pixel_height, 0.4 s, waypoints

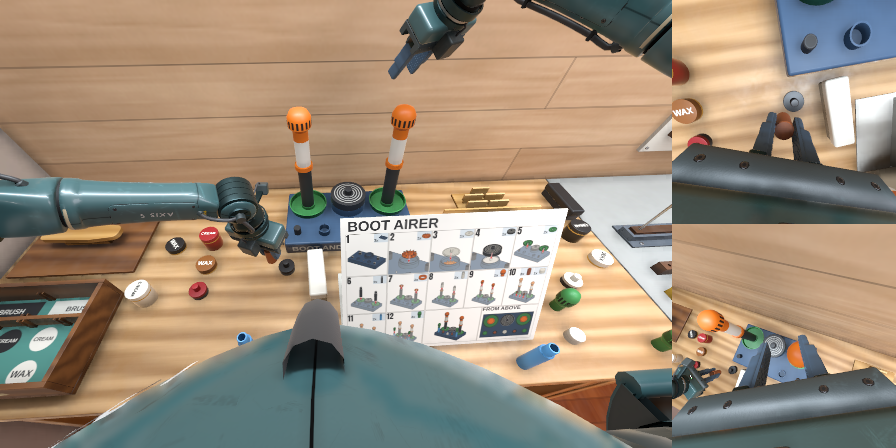R 133 193 568, -33 81 48, 82 0 57, 40. L -154 512 356, 6 98 19, 94 1 -34, 23. Base. Head -3 49. Camera 616, 0 76 65, 100 0 0

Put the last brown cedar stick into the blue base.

R465083399503479503500 L311222115500500500495 B500500500 E500500
